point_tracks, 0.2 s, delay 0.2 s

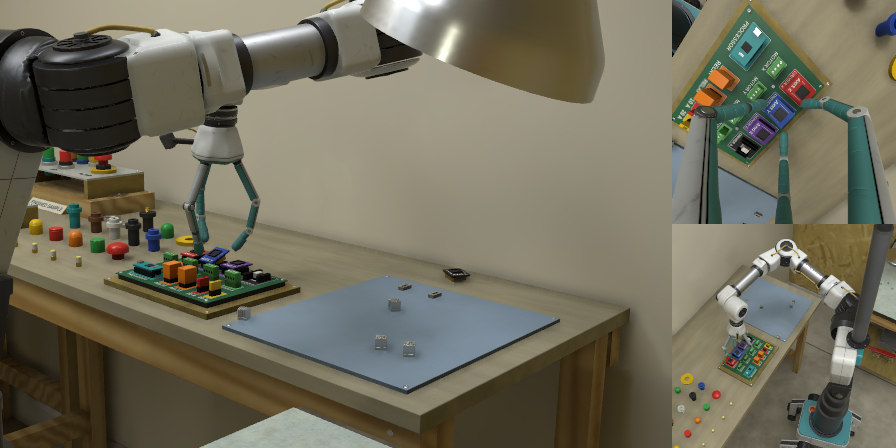R -206 31 1501, -8 95 30, 49 -22 84, 60, tips 0 -36 200, 32 18 199, -32 18 199. Base. Camera 418, 2 -98 -22
0: (215.6, 172.4, 1.464)
1: (197.9, 247.2, 1.467)
2: (226.8, 235.8, 1.534)
3: (0.000, -0.036, 0.200)
4: (0.032, 0.018, 0.199)
5: (-0.032, 0.018, 0.199)
base: (0.000, 0.000, 0.000)

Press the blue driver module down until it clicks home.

0: (213.5, 171.3, 1.471)
1: (195.7, 246.0, 1.468)
2: (232.2, 238.0, 1.526)
4: (0.031, 0.018, 0.199)
